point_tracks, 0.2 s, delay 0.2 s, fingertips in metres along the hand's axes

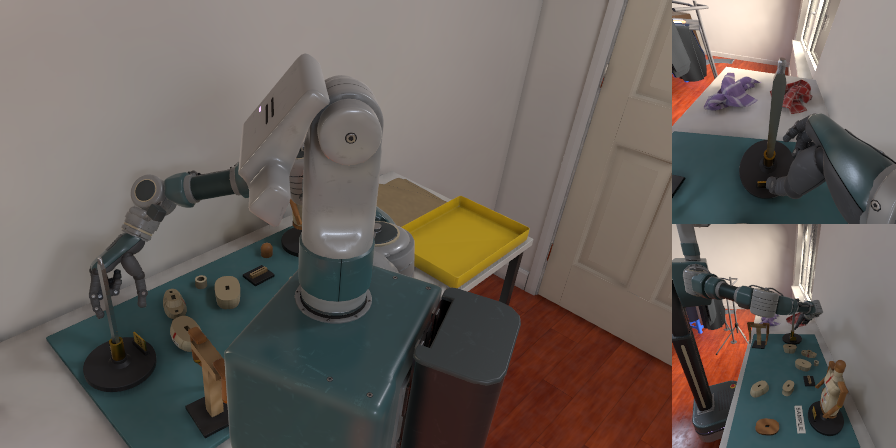R -412 157 1117, 15 98 14, -88 20 -43, 40, tips 15 9 125, 15 85 126, 6 43 74, -10 40 66, -21 39 59. Base. Camera 891, 5 -84 -54
0: (106.8, 243.9, 1.100)
1: (136.0, 300.9, 1.130)
2: (103.4, 309.0, 1.104)
3 thumb: (0.015, 0.009, 0.125)
4 index: (0.015, 0.085, 0.126)
5 middle: (0.006, 0.043, 0.074)
6 ring: (-0.010, 0.040, 0.066)
7 little: (-0.021, 0.039, 0.059)
base: (0.000, 0.000, 0.000)

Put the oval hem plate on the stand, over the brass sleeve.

0: (160.8, 207.0, 1.178)
1: (172.5, 267.2, 1.188)
2: (140.7, 263.6, 1.191)
3 thumb: (0.015, 0.005, 0.125)
4 index: (0.015, 0.089, 0.126)
